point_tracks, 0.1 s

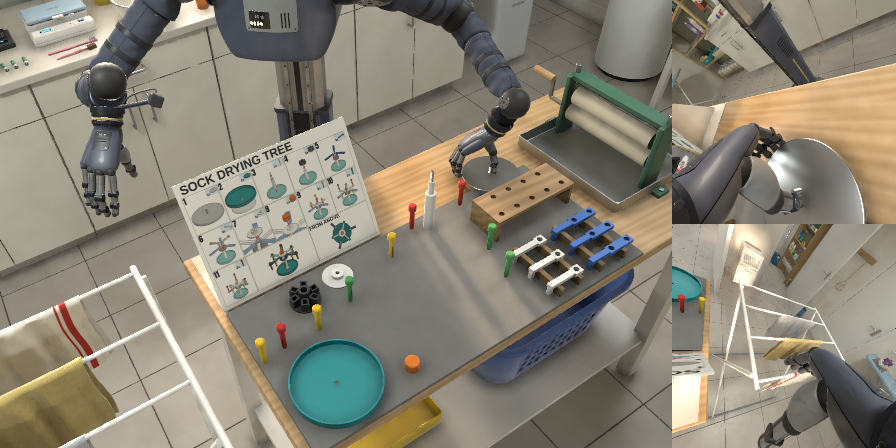R -439 -67 1309, 5 70 71, -15 71 -69, 96, tips 15 -12 123, 21 106 124, 4 106 125, -13 107 122, -28 104 102. L 369 -144 1664, 20 79 57, 92 4 -39, 72, tips 14 -6 125, 21 -93 125, 4 -92 125, -12 -88 121, -27 -90 109. Base. Camera 1984, -5 -71 -71
0: (104.1, 144.1, 1.224)
1: (132.3, 172.0, 1.349)
2: (110.9, 209.8, 1.269)
3: (0.015, -0.012, 0.123)
4: (0.021, 0.106, 0.124)
5: (0.004, 0.106, 0.125)
6: (-0.013, 0.107, 0.122)
7: (-0.028, 0.104, 0.102)
10: (472.5, 127.7, 1.595)
11: (494.1, 168.1, 1.646)
12: (458.6, 167.8, 1.682)
13: (0.014, -0.006, 0.125)
14: (0.021, -0.093, 0.125)
15: (0.004, -0.092, 0.125)
16: (-0.012, -0.088, 0.121)
17: (-0.027, -0.090, 0.109)
base: (0.000, 0.000, 0.000)

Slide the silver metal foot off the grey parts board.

0: (103.2, 143.7, 1.225)
1: (131.5, 171.6, 1.350)
2: (110.1, 209.4, 1.270)
10: (465.1, 123.3, 1.606)
11: (485.0, 163.7, 1.656)
12: (455.7, 164.3, 1.687)
13: (0.017, -0.041, 0.120)
14: (0.020, -0.070, 0.125)
15: (0.004, -0.082, 0.125)
16: (-0.012, -0.087, 0.121)
